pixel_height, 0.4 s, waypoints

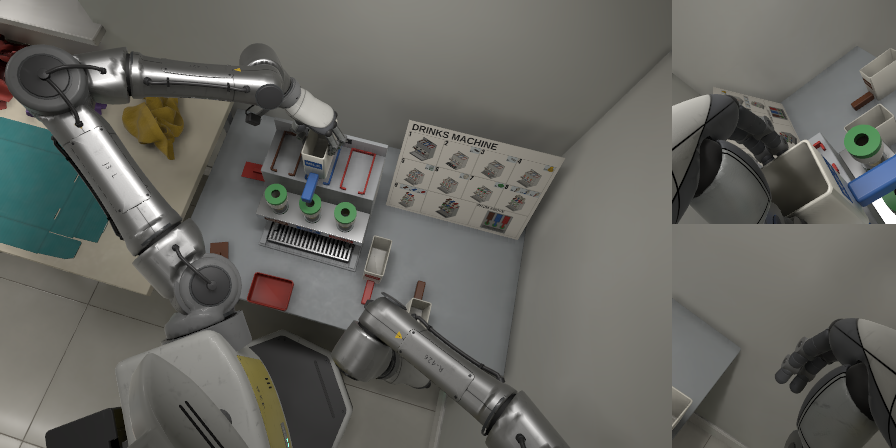R 146 941 22, 0 100 0, 97 0 -25, 66, tips 12 9 134, 26 92 136, 7 92 135, -11 43 71. L -45 878 504, 0 100 0, -96 0 28, 49, tips 13 -19 134, 26 -84 136, 7 -84 135, -11 -47 60. Base. Camera 1271, 0 94 33, 100 0 0

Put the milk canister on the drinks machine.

R406362331500500500501t500499500i500500500m500500500r500500500 L317144390500500500485t503455484i498524495m499524493r500501500 B500500500
